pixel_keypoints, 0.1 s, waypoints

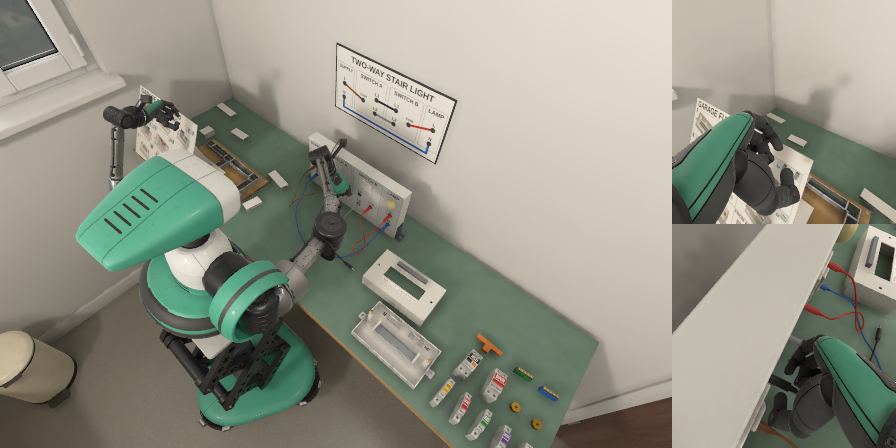R 12 -143 1398, -8 14 99, 70 71 -4, 14, tips 17 27 107, 17 67 108, 6 44 73, -10 40 65, -22 39 58. L -550 -363 1251, 56 27 79, 21 87 -44, 13, tips 17 -27 106, 17 -67 107, 7 -43 74, -10 -40 66, -22 -39 60. Base. Camera 1146, 2 -59 -80

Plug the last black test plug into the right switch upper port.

R509441455503449459507455459t500500499i500501500m500500500r500500500l500500500 L335321505365357499366344504t500500499i500500500m500500500r500500499l500500500 B500500500
